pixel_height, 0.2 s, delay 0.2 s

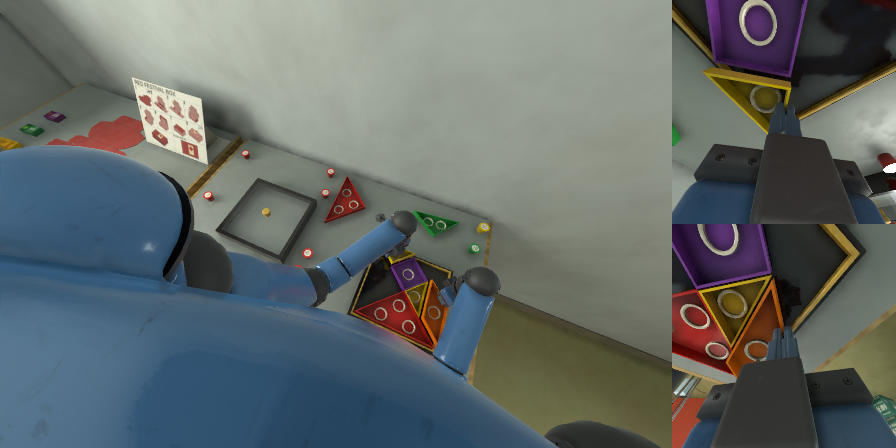R 366 786 151, 0 100 0, 94 0 35, 2. L 197 789 322, 0 100 0, -94 0 -35, 2. Base. Camera 850, 0 87 49, 100 0 0

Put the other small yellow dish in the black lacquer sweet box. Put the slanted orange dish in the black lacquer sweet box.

R443298065500500500498 L387253049500500500498 B500500500
